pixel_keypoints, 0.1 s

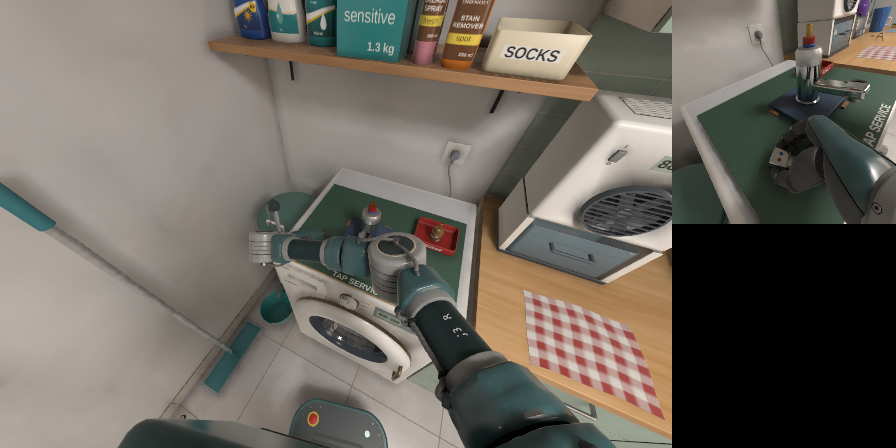R -74 36 742, -2 -1 100, 100 -1 1, 25, tips 15 26 125, 24 67 126, 6 67 126, -10 40 66, -21 39 60. Base. Head 12 48. Camera 602, 0 -66 -75

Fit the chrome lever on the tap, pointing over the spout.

R473518500472515500482514500t501513496i499495498m500496497r500500498l500500497 B500500500
